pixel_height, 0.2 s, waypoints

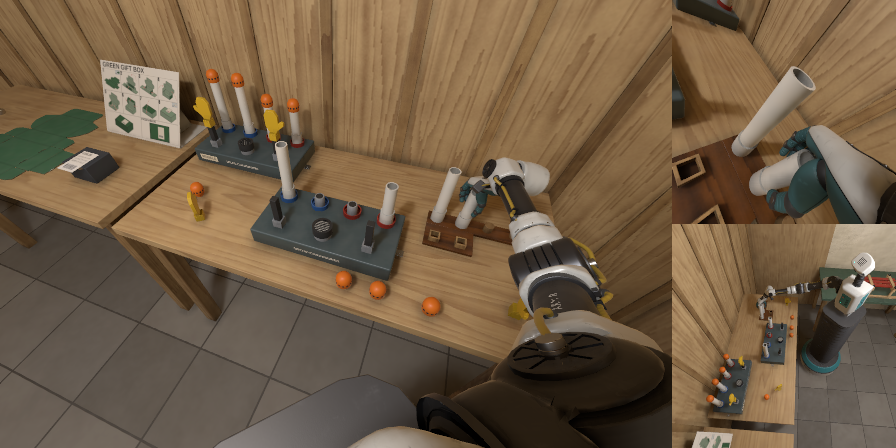R 412 626 627, -1 100 2, -18 -2 98, 50, tips 15 14 124, 21 79 125, 4 79 125, -12 80 122, -27 82 109. Base. Head -25 48. Camera 721, 0 75 66, 100 0 0

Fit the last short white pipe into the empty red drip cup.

R467208080500500500499t500500500i500500500m500501500r500500500l500500500 B500500500
